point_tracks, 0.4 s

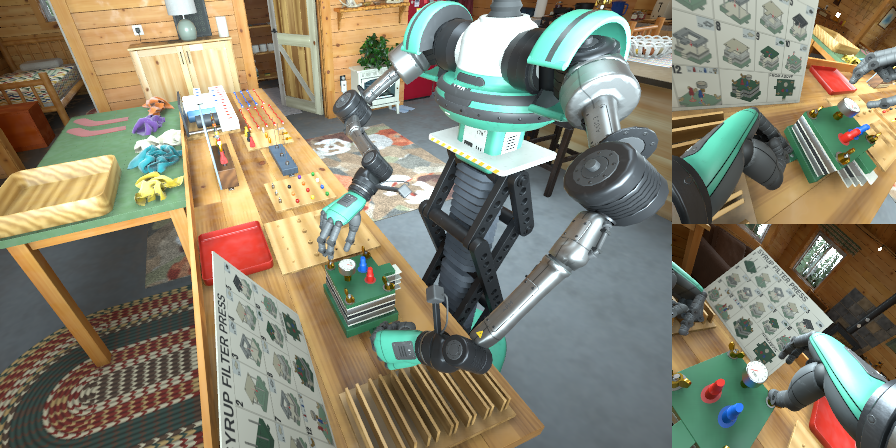R 5 61 853, -18 91 38, -68 17 -72, 50, tips 15 14 125, 24 79 125, 6 79 126, -10 40 66, -22 39 59. L 107 219 771, 1 -2 100, 96 -27 -1, 0, tips 21 -44 80, 17 -47 124, 7 -44 74, -10 -40 66, -22 -38 60. Base. Camera 719, -5 -81 -58
0: (346.4, 201.7, 0.808)
1: (346.6, 245.6, 0.878)
2: (326.7, 251.9, 0.828)
3: (0.015, 0.014, 0.125)
4: (0.024, 0.079, 0.125)
5: (0.006, 0.079, 0.126)
6: (-0.010, 0.040, 0.066)
7: (-0.022, 0.039, 0.059)
10: (393.8, 345.1, 0.651)
11: (389.4, 323.7, 0.771)
12: (380.5, 326.2, 0.771)
13: (0.021, -0.044, 0.080)
14: (0.017, -0.047, 0.124)
15: (0.007, -0.044, 0.074)
16: (-0.010, -0.040, 0.066)
17: (-0.022, -0.038, 0.060)
base: (0.000, 0.000, 0.000)

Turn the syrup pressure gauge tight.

0: (347.1, 200.6, 0.816)
1: (345.4, 245.5, 0.882)
2: (326.1, 250.5, 0.829)
6: (-0.010, 0.040, 0.065)
7: (-0.021, 0.039, 0.059)
10: (394.0, 345.5, 0.651)
11: (389.6, 324.1, 0.770)
12: (380.6, 326.5, 0.771)
13: (0.022, -0.044, 0.080)
14: (0.018, -0.048, 0.124)
16: (-0.010, -0.040, 0.067)
